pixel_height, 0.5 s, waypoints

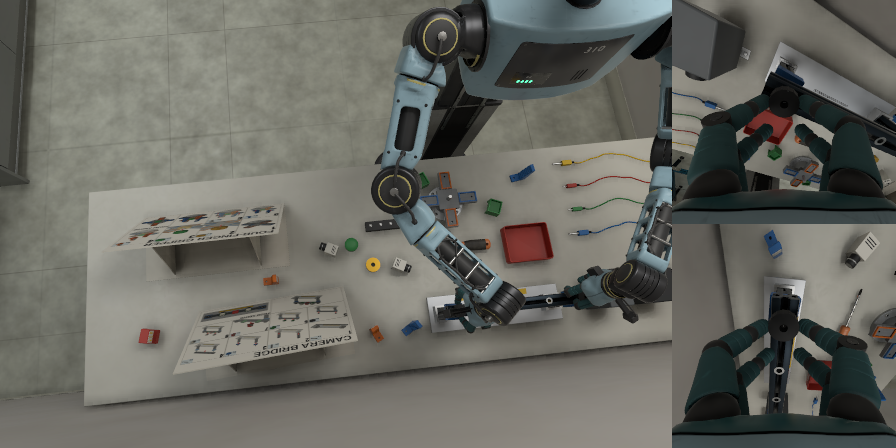R 331 1104 55, 0 100 0, -20 0 98, 27, tips 18 -22 131, 19 21 131, -19 19 131, -19 -19 131. L 611 1104 100, 0 100 1, -85 1 -52, 27, tips 19 22 131, 19 -22 132, -19 -20 131, -19 21 131. Base. Camera 1315, 1 97 24, 100 -1 0

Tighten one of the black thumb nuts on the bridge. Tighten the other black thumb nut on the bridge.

R467308211500500500502t500498500i500501500m500491500r500509500 L579290212500500500501t500500500i500499500m500508500r500491500 B500500500
